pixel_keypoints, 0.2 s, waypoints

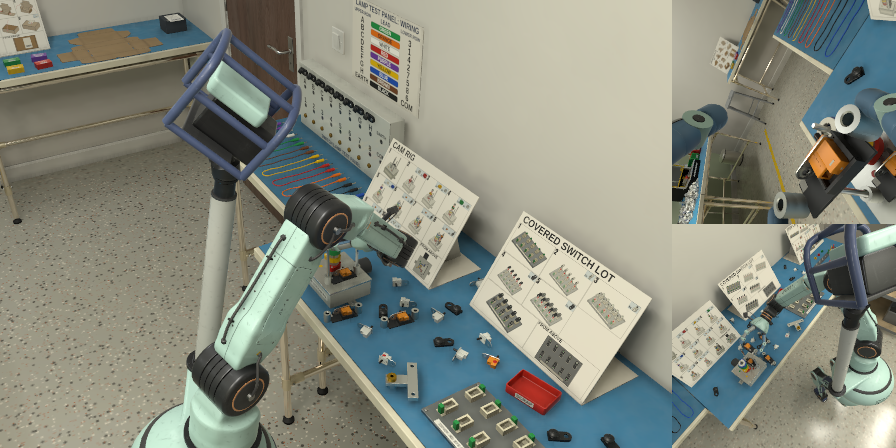R 30 2 1873, -46 -21 86, 14 94 30, 110, tips 0 -54 148, 61 28 148, -62 29 147. Base. Camera 1284, -1 -83 -55

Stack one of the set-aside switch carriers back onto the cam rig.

R529510511503465511508526509t500500500i481496502m520495502 B500500500
